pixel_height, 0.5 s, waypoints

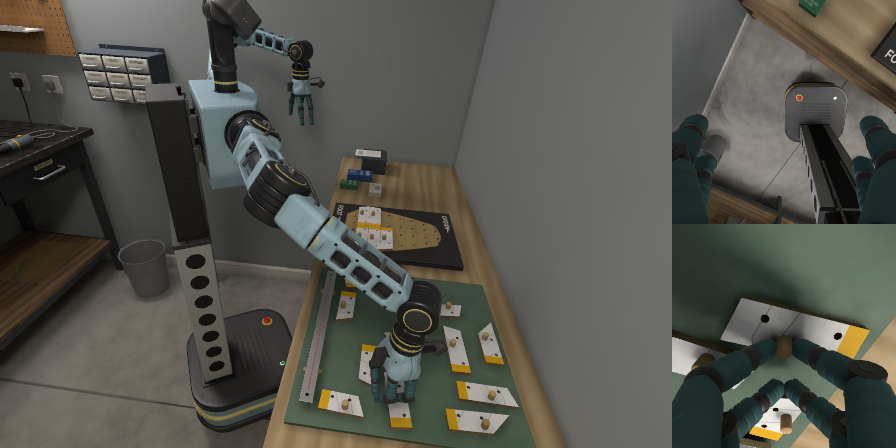R 128 641 414, -14 99 -4, 27 0 -96, 10, tips 19 -13 131, 19 13 131, -19 7 131, -19 -7 131. L -112 385 1346, 0 100 0, 40 0 -91, 112, tips 19 66 131, 19 -66 131, -19 -66 131, -19 66 131. Base. Camera 678, 3 54 84, 100 -5 0

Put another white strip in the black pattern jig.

R386386049500500500490t500505499i500493498m500496498r500504498 L300115293500500500500 B500500500
